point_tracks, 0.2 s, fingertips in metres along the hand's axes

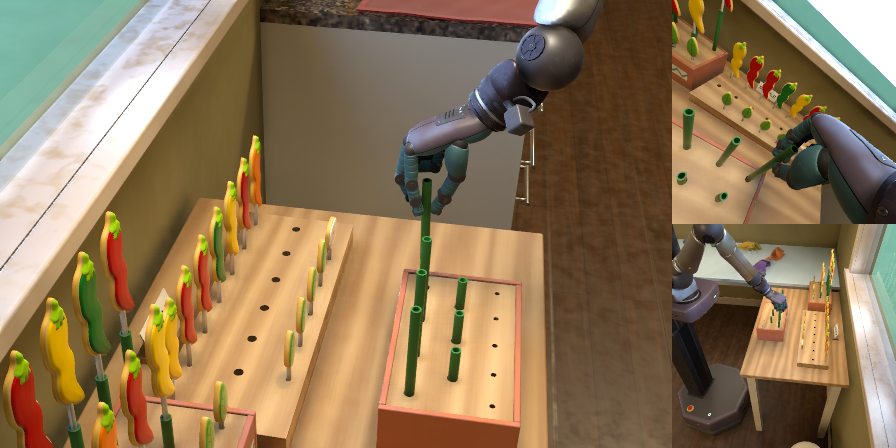R 114 -27 1193, -8 85 53, -98 -16 9, 5, tips 15 35 125, 24 55 127, 7 53 125, -10 41 61, -21 39 56. Base. Camera 863, 2 -83 -56
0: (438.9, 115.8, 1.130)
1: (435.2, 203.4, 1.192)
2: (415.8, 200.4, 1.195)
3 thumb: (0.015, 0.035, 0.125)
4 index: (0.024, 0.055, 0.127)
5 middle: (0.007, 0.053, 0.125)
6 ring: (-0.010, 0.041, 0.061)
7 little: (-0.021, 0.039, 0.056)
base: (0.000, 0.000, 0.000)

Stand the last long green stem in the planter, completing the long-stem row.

0: (438.3, 120.8, 1.134)
1: (432.8, 207.6, 1.196)
2: (417.1, 205.2, 1.198)
3 thumb: (0.017, 0.039, 0.123)
4 index: (0.023, 0.051, 0.124)
